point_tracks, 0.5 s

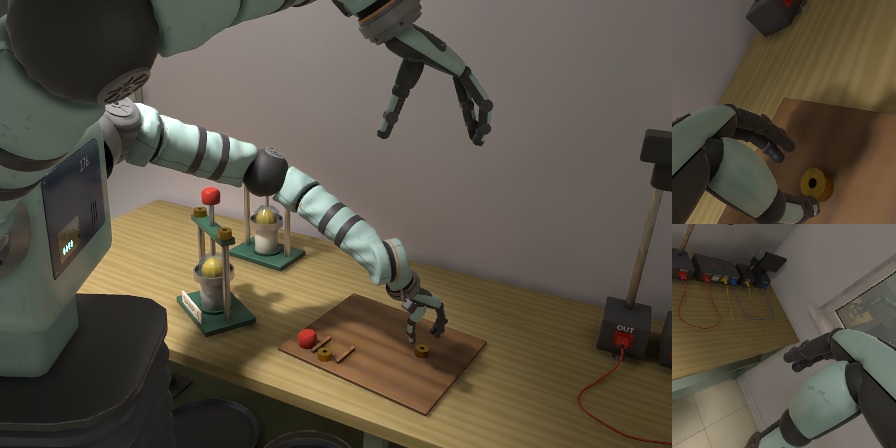R 102 -100 670, -4 92 39, 100 3 3, 81, tips 13 -10 103, 18 89 104, 3 90 105. L 173 217 1221, -4 92 39, -86 17 -48, 42, tips 12 -12 104, 20 -67 105, 5 -67 105. Base. Camera 723, 4 -92 -39
0: (441.1, 13.3, 0.624)
1: (383.1, 128.9, 0.669)
2: (476.0, 132.0, 0.671)
3: (0.013, -0.010, 0.103)
4: (0.018, 0.089, 0.104)
5: (0.003, 0.090, 0.105)
10: (429.2, 279.7, 1.174)
11: (410.6, 337.7, 1.206)
12: (435.7, 329.6, 1.236)
13: (0.012, -0.012, 0.104)
14: (0.020, -0.067, 0.105)
15: (0.005, -0.067, 0.105)
base: (0.000, 0.000, 0.000)

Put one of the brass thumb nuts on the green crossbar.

0: (441.6, 13.6, 0.624)
1: (383.5, 129.1, 0.669)
2: (476.3, 132.3, 0.671)
10: (428.3, 291.0, 1.185)
11: (410.8, 347.9, 1.218)
12: (433.3, 340.7, 1.245)
13: (0.012, -0.015, 0.104)
14: (0.019, -0.065, 0.105)
15: (0.005, -0.065, 0.105)
